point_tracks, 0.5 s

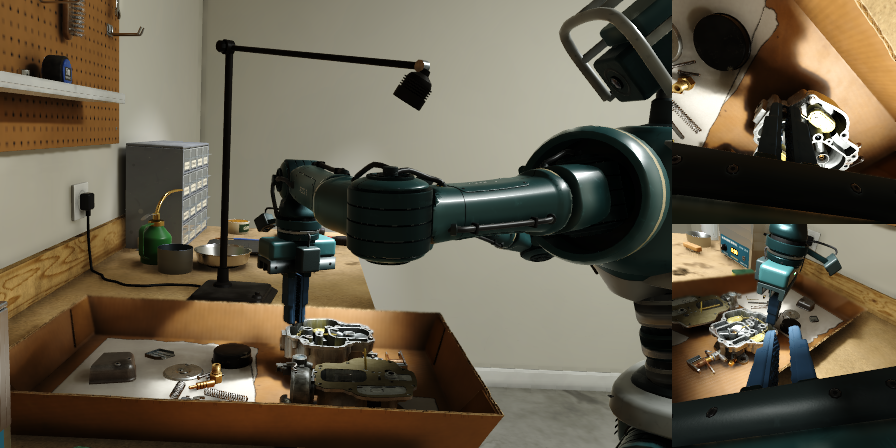R 61 33 1031, -72 27 -64, -66 -55 51, 12. L -65 140 914, -6 99 15, 86 -3 52, 6. Camera 368, 6 -99 -16
0: (413.1, 223.0, 1.108)
1: (376.0, 247.0, 1.023)
2: (363.2, 236.6, 1.040)
10: (297.0, 237.4, 0.896)
11: (300.6, 312.5, 0.921)
12: (285.6, 314.3, 0.907)

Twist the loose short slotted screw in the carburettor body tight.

0: (413.0, 223.1, 1.108)
1: (375.9, 247.1, 1.023)
2: (363.1, 236.6, 1.040)
10: (297.2, 237.7, 0.896)
11: (295.0, 310.7, 0.930)
12: (291.5, 316.8, 0.898)
